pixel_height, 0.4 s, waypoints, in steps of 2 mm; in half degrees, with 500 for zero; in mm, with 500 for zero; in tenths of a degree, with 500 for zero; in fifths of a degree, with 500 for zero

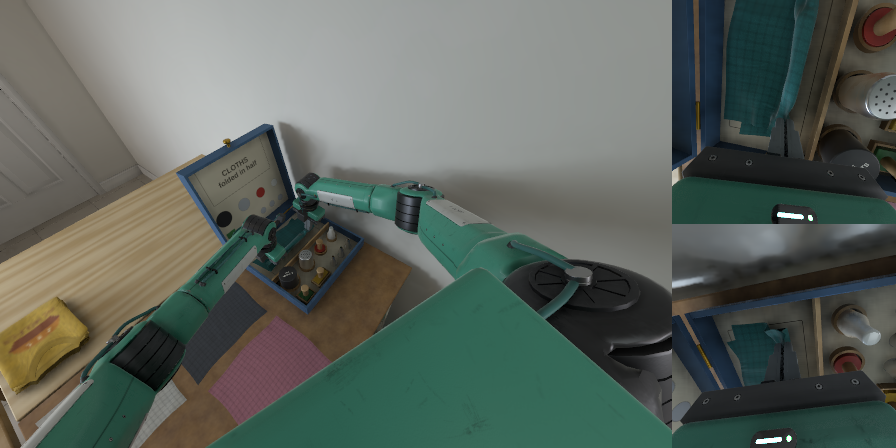R -104 753 647, -9 99 6, 81 11 -57, 2. L -212 753 494, -1 98 18, 81 11 -58, 2. Base. Head -31 49. Camera 1576, 0 75 66, 100 0 0

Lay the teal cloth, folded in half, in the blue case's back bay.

R310228406500500500499 L276262406500500500499 B500500500
